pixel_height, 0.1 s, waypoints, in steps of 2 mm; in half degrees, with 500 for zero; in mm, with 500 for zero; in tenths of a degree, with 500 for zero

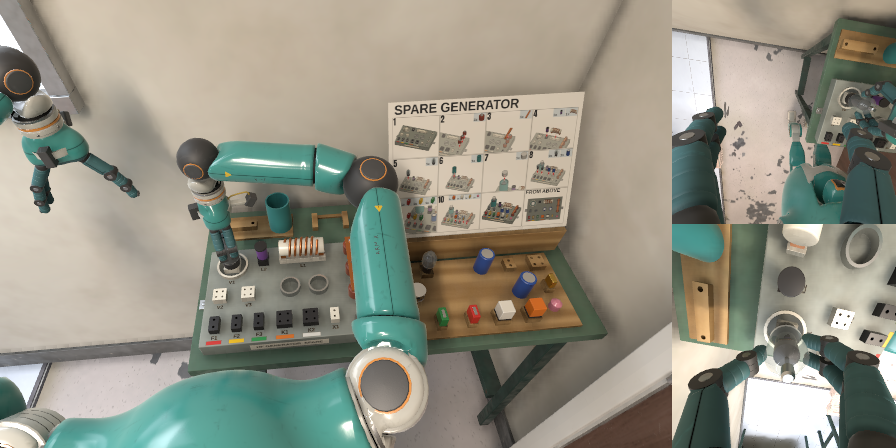R -242 682 542, 0 100 -1, 35 -1 -94, 35, tips 0 -25 144, 12 27 146, -12 28 146. L -451 511 520, 0 100 0, 98 0 18, 126, tips 0 75 145, 12 -74 147, -12 -74 147. Base. Camera 1621, -1 75 66, 100 1 0

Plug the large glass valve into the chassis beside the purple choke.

R227247464500500499501t500498500i500502500m500502500 L088194555 B500500500
